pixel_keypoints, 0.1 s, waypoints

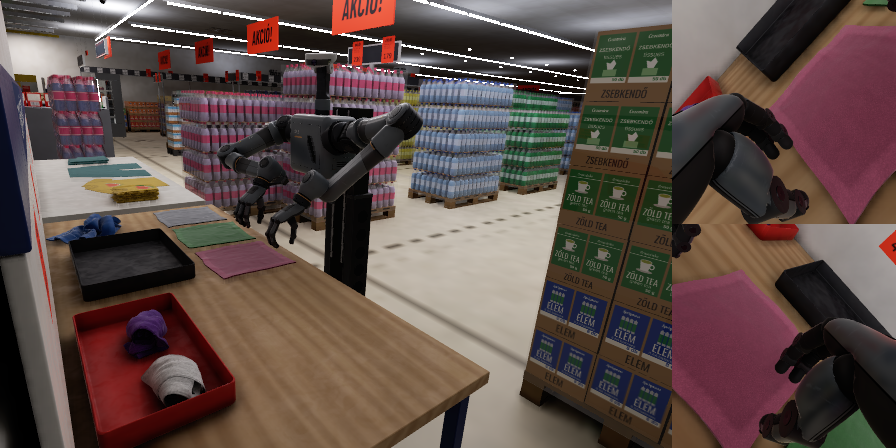R -314 -8 1481, -4 95 30, -60 22 -77, 45, tips 17 16 124, 26 77 125, 6 78 125, -15 78 121. L -179 57 1315, -3 97 25, 90 -9 44, 46, tips 17 -16 124, 26 -78 125, 6 -78 125, -15 -78 121. Base. Camera 537, 4 -96 -29

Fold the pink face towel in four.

R416449500422493497411497503t500500500i500500500m500501500r500500500 L447474497454524496439526499t500500500i500500500m500500500r500500500 B500500500
